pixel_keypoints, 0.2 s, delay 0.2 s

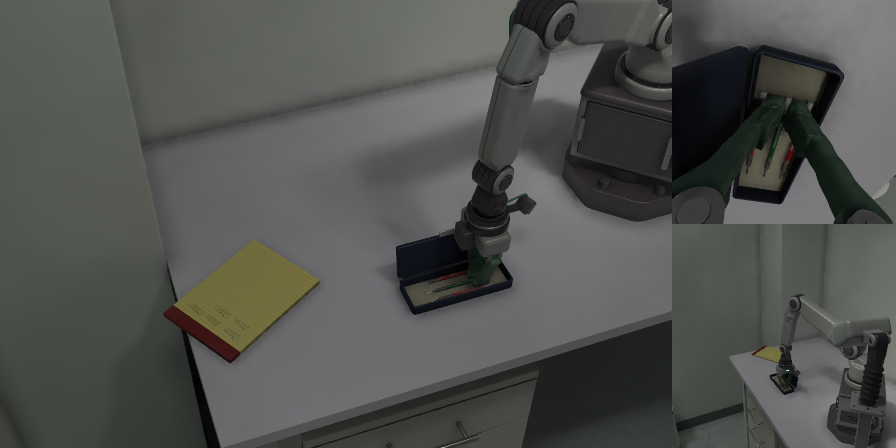R 232 83 1486, 2 72 70, 32 66 -68, 3. Camera 1125, -2 -71 -70

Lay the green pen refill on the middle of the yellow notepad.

R647473483638549483643561485
